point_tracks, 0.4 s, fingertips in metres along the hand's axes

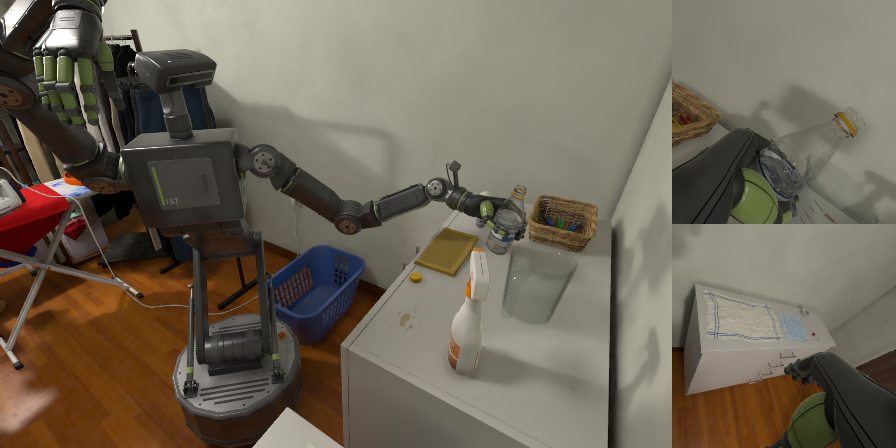R -363 -179 533, 3 87 49, 17 48 -86, 96, tips 15 -12 123, 21 106 124, 4 106 125, -13 107 122, -28 104 102. L 419 18 806, 16 74 -65, -98 21 -1, 18, tips 15 -29 122, 21 -65 124, 4 -60 124, -13 -64 121, -28 -84 110. Camera 562, -3 -87 -49
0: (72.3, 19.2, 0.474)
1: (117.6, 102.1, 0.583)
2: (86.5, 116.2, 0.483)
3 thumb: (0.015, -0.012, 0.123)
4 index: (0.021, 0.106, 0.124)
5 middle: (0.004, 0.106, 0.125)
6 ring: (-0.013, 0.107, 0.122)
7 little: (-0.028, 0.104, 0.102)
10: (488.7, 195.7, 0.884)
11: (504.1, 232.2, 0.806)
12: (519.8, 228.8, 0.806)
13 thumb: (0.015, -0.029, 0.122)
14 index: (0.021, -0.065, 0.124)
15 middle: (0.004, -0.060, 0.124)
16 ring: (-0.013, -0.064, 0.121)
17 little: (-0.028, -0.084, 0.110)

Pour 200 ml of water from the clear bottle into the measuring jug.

0: (71.7, 19.2, 0.474)
1: (117.2, 102.1, 0.583)
2: (86.0, 116.2, 0.483)
10: (506.3, 188.3, 0.864)
11: (522.1, 231.7, 0.815)
12: (531.8, 229.3, 0.813)
13 thumb: (0.017, -0.055, 0.113)
14 index: (0.020, -0.049, 0.119)
15 middle: (0.005, -0.052, 0.120)
16 ring: (-0.012, -0.059, 0.119)
17 little: (-0.027, -0.083, 0.110)
